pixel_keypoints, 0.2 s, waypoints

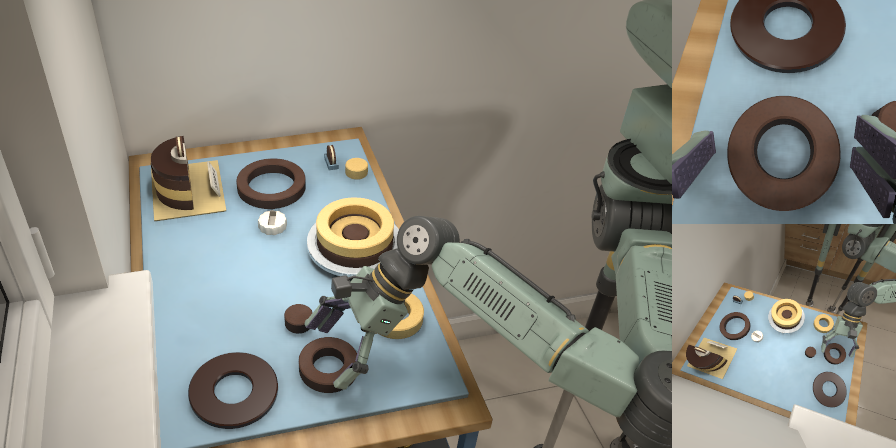R -11 200 1126, -57 72 39, -31 -63 71, 106. Base. Camera 943, 0 -75 -66

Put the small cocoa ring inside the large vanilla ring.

R538615502 B500500500
